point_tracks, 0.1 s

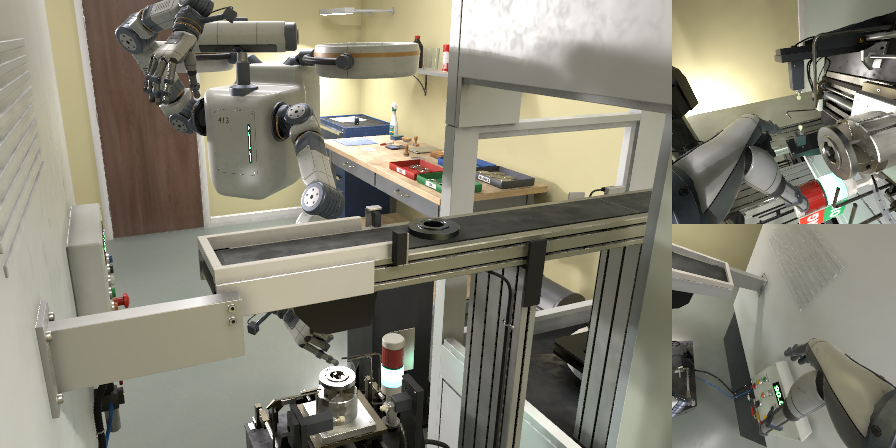R -343 -283 1282, 0 95 32, -39 30 -87, 96, tips 15 -12 123, 21 106 124, 4 106 125, -13 107 122, -28 104 102. L -10 299 1391, 83 49 26, -11 -31 95, 72, tips 15 12 123, 15 -105 124, 6 -43 74, -10 -40 66, -21 -39 60. Camera 998, 0 -95 -32
0: (174.7, 37.8, 1.243)
1: (195.6, 92.3, 1.332)
2: (162.5, 97.7, 1.231)
3: (0.015, -0.012, 0.123)
4: (0.021, 0.106, 0.124)
5: (0.004, 0.106, 0.125)
6: (-0.013, 0.107, 0.122)
7: (-0.028, 0.104, 0.102)
10: (288.1, 325.5, 1.360)
11: (328.9, 338.4, 1.435)
12: (332.8, 357.9, 1.348)
13: (0.015, 0.012, 0.123)
14: (0.015, -0.105, 0.124)
15: (0.006, -0.043, 0.074)
16: (-0.010, -0.040, 0.066)
17: (-0.021, -0.039, 0.060)

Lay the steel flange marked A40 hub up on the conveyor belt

0: (174.7, 38.1, 1.243)
1: (195.6, 92.5, 1.332)
2: (162.5, 98.0, 1.231)
10: (288.3, 327.0, 1.362)
11: (329.0, 339.8, 1.437)
12: (333.0, 359.5, 1.350)
14: (0.016, -0.106, 0.124)
15: (0.006, -0.043, 0.075)
16: (-0.010, -0.040, 0.067)
